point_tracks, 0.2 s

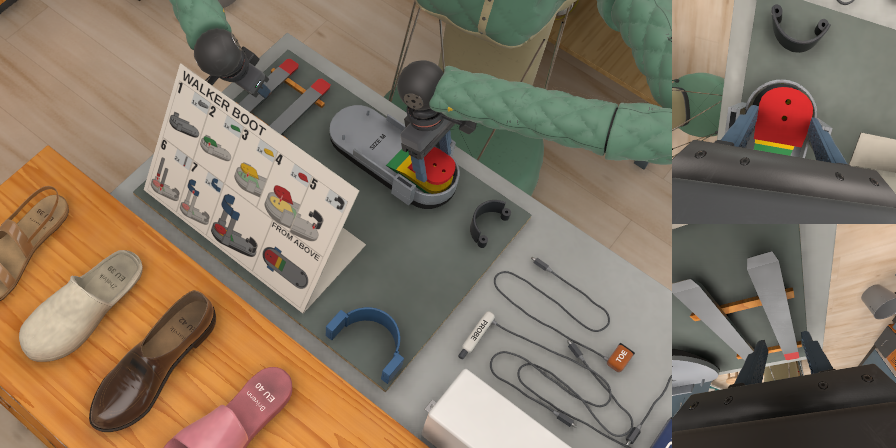R -170 -290 1974, 25 15 96, -77 -57 29, 48. L 190 -121 1853, 18 61 77, -64 67 -38, 69. Camera 1673, 2 -48 -88
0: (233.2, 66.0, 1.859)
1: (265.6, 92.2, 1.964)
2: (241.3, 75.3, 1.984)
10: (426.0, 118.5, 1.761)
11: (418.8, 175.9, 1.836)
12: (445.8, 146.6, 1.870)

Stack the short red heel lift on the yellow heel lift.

0: (233.5, 65.9, 1.858)
1: (265.9, 92.2, 1.964)
2: (241.6, 75.2, 1.983)
10: (425.5, 120.6, 1.768)
11: (419.4, 176.1, 1.846)
12: (443.7, 149.8, 1.877)
